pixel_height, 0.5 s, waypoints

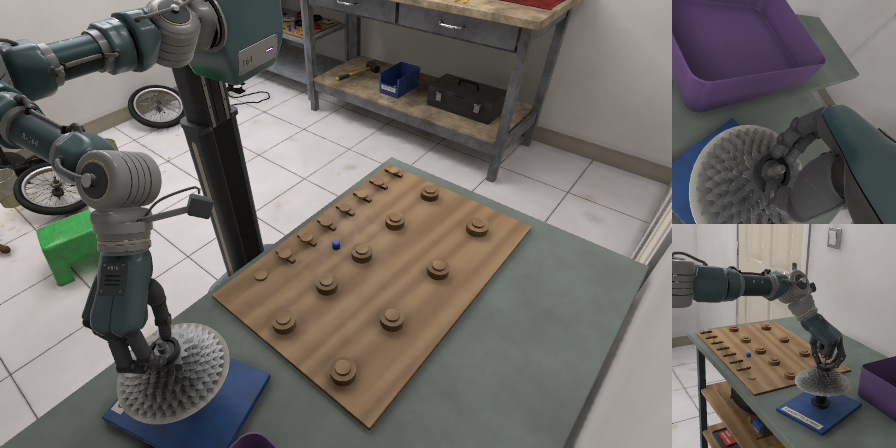R -253 499 323, 7 100 2, -11 3 -99, 24, tips 15 29 123, 24 66 124, 6 69 124, -10 43 56, -22 42 51. Base. Camera 653, -2 67 74, 100 4 0

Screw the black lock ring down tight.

R157344151506577503497t501503499i499501500m500499500r500499500l500500500 B500500500
